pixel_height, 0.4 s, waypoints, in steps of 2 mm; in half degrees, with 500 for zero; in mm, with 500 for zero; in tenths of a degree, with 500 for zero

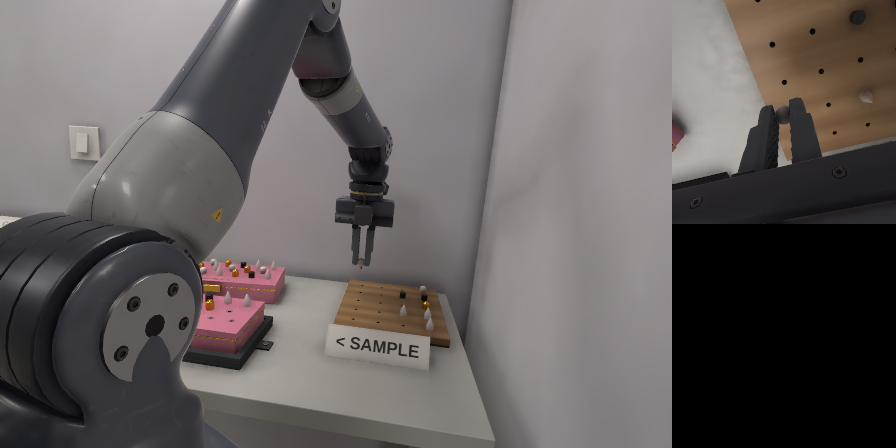R 65 209 723, 0 100 1, 99 0 -17, 13. Base. Camera 1174, 1 19 98, 100 -6 0

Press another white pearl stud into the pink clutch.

R297267483500500500487 B500500500
